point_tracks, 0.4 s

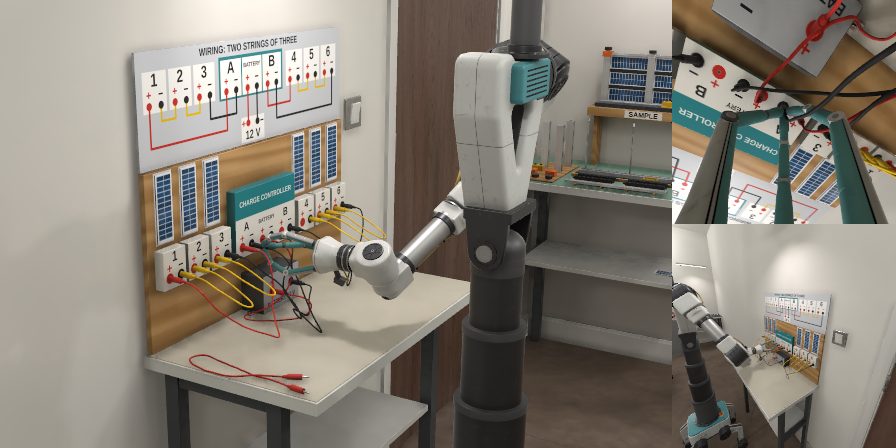R -159 53 2251, -86 -10 50, -51 24 -83, 3, tips 0 -7 200, 9 5 200, -6 3 199. Base. Camera 1631, 0 -96 -27
0: (310.0, 252.1, 2.191)
1: (268.9, 244.8, 2.261)
2: (263.2, 247.4, 2.241)
3: (0.000, -0.007, 0.200)
4: (0.009, 0.005, 0.200)
5: (-0.006, 0.003, 0.199)
base: (0.000, 0.000, 0.000)

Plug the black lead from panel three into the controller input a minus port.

0: (308.6, 250.8, 2.193)
1: (267.2, 243.7, 2.262)
2: (262.2, 245.9, 2.245)
3: (0.000, 0.000, 0.197)
4: (-0.001, -0.001, 0.196)
5: (0.001, -0.001, 0.196)
